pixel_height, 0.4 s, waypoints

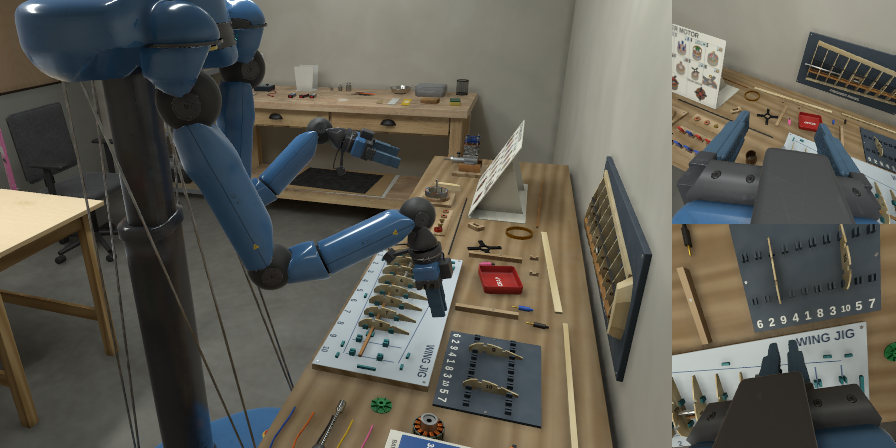R 212 652 1031, 24 97 -8, -33 0 -95, 14. L 156 442 1495, 94 34 -6, -6 0 -100, 94. Base. Camera 752, -1 40 92, 100 2 0

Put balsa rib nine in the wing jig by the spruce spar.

R478316097500500499500 L394156310 B500500500
